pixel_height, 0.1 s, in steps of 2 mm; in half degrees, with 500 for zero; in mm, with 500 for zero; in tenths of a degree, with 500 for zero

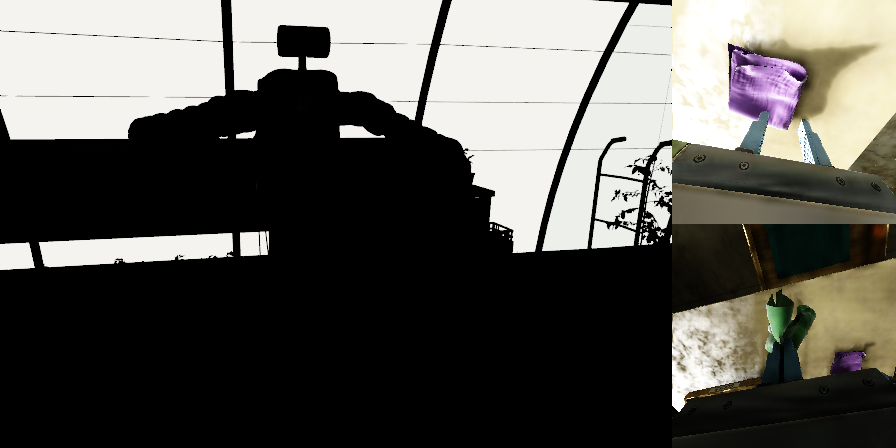R -82 184 1306, 0 100 0, 98 0 22, 2. L 249 403 1063, -10 97 -22, 99 12 10, 42. Base. Camera 1282, 0 23 97, 100 -1 0

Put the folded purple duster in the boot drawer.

R305180549500500500498 L438286439 B500500500
